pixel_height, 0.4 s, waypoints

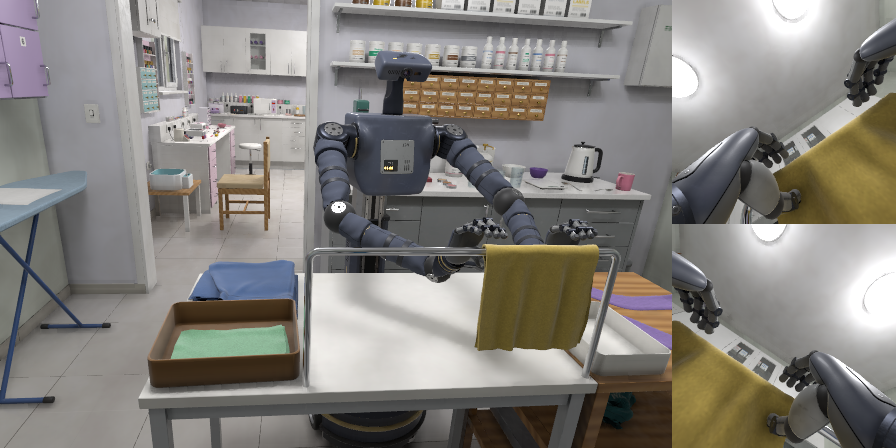R 345 305 813, 25 -10 -96, 6 -99 12, 47, tips 15 16 124, 21 77 126, 4 78 125, -12 78 122, -27 80 109. L 515 306 828, -3 -10 -99, 8 99 -10, 46, tips 15 -16 124, 21 -77 125, 4 -77 125, -13 -78 122, -27 -80 109. Base. Camera 614, 1 31 95, 100 -4 0

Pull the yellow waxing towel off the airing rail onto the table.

R498250308499500500499t500500500i500501500m500501500r500501500l500500500 L577250309499500500500t500500500i500499500m499500500r500500500l500500500 B500500500
